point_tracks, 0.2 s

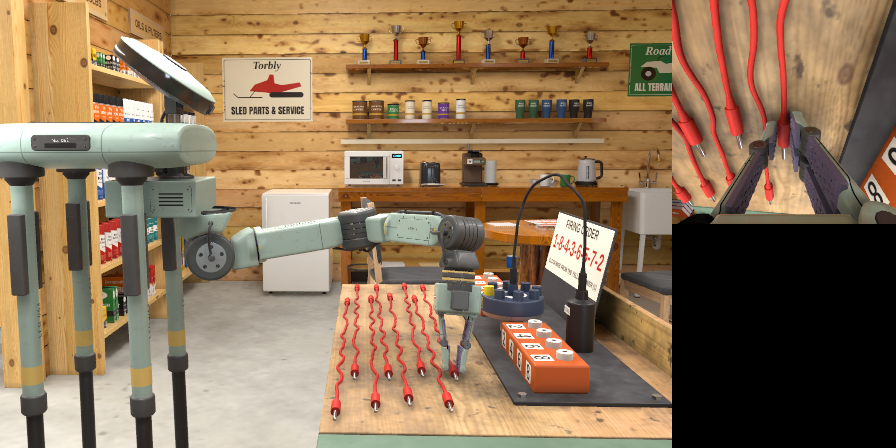R 224 263 1228, -7 99 -8, 100 7 -5, 15. Base. Camera 432, 0 -99 -12
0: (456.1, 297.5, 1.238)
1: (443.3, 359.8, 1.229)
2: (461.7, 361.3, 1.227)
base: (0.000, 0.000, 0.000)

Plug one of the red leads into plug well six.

0: (456.2, 292.9, 1.237)
1: (447.3, 355.6, 1.227)
2: (457.8, 356.4, 1.226)
